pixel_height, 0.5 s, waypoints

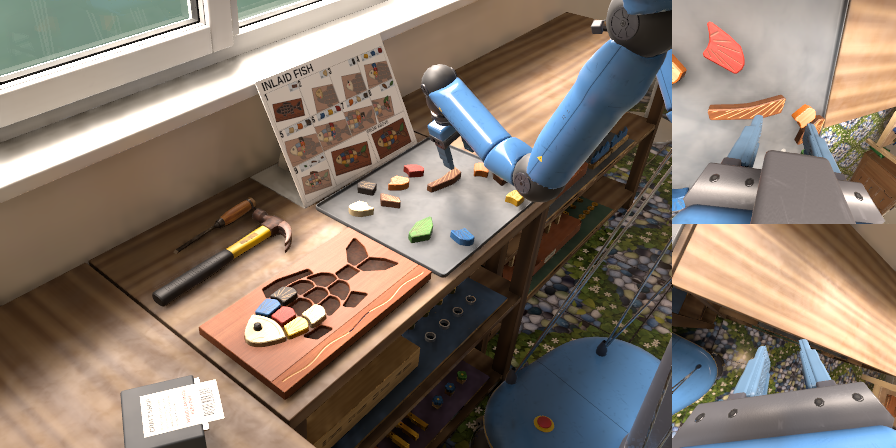R 667 676 1548, -19 88 44, 16 -42 89, 42. L 302 801 1377, 33 92 21, 75 -39 54, 58. Base. Camera 876, 1 59 81, 100 -1 0

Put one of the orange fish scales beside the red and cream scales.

R600077200 L468147085478451458500 B500500500
